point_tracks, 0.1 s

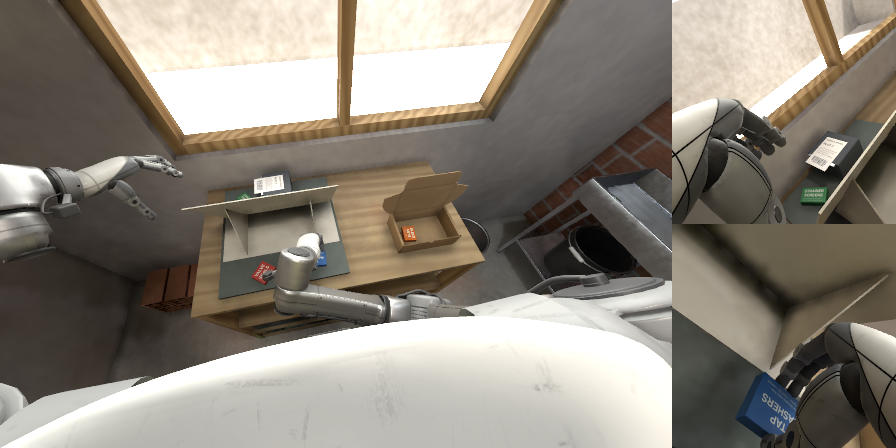R -70 108 720, 20 50 84, -6 -85 52, 45, tips 14 20 134, 25 80 135, 7 81 136, -11 77 131. L -416 -73 542, 24 34 91, -27 92 -28, 100, tips 9 7 134, 25 -109 136, 6 -109 135, -11 -110 132. Base. Head -11 58. Camera 1536, 0 -53 -85
0: (300.9, 240.2, 0.620)
1: (313.3, 266.2, 0.703)
2: (313.2, 247.4, 0.737)
3: (0.014, 0.020, 0.134)
4: (0.025, 0.080, 0.135)
5: (0.007, 0.081, 0.136)
6: (-0.011, 0.077, 0.131)
10: (104.9, 163.9, 0.433)
11: (150.6, 215.4, 0.525)
12: (174.7, 171.5, 0.558)
13: (0.009, 0.007, 0.134)
14: (0.025, -0.109, 0.136)
15: (0.006, -0.109, 0.135)
16: (-0.011, -0.110, 0.132)
base: (0.000, 0.000, 0.000)
head: (-0.191, 1.012)

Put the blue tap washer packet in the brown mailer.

0: (312.5, 236.0, 0.601)
1: (324.7, 259.9, 0.691)
2: (322.2, 245.6, 0.716)
3: (0.015, 0.033, 0.132)
4: (0.025, 0.073, 0.134)
5: (0.007, 0.077, 0.134)
6: (-0.011, 0.075, 0.132)
10: (105.3, 163.7, 0.433)
11: (150.9, 215.2, 0.525)
12: (174.9, 171.4, 0.558)
15: (0.006, -0.110, 0.135)
